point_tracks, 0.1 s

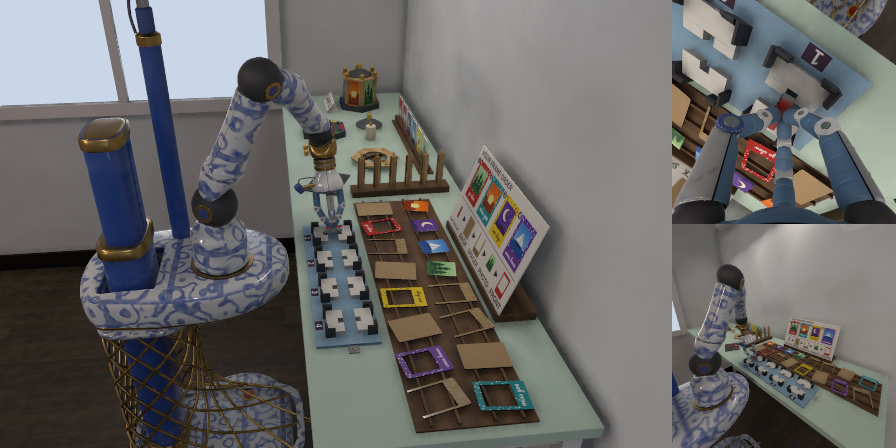R -12 -6 1635, 11 96 27, -10 -26 96, 3, tips 0 -13 146, 6 4 147, -6 4 147. Base. Camera 895, 0 -85 -52
0: (325.7, 178.5, 1.603)
1: (331.2, 222.0, 1.625)
2: (330.5, 219.9, 1.646)
3: (0.000, -0.013, 0.146)
4: (0.006, 0.004, 0.147)
5: (-0.006, 0.004, 0.147)
base: (0.000, 0.000, 0.000)

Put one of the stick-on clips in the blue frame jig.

0: (325.6, 180.3, 1.604)
1: (331.2, 223.5, 1.629)
2: (330.5, 221.5, 1.648)
3: (0.000, -0.008, 0.144)
4: (-0.001, -0.001, 0.143)
5: (0.000, 0.000, 0.143)
